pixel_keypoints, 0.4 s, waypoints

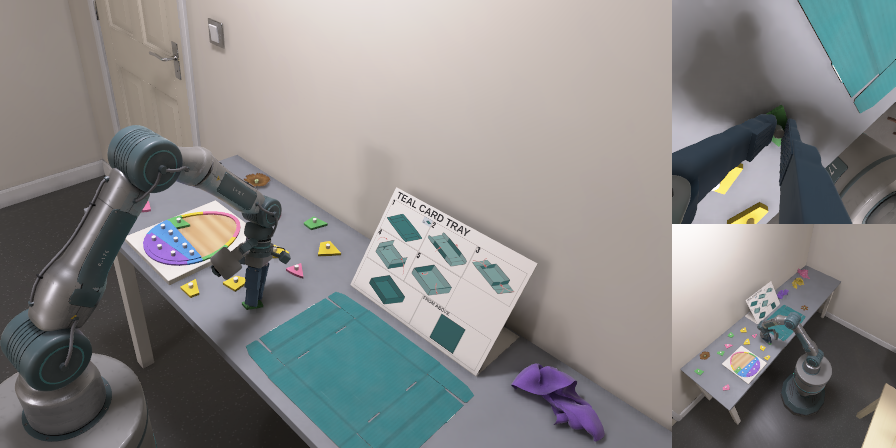R -219 200 1432, -14 94 30, -26 25 -93, 11. Base. Camera 1768, 5 -82 -57

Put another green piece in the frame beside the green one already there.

R420547499417608496415614501
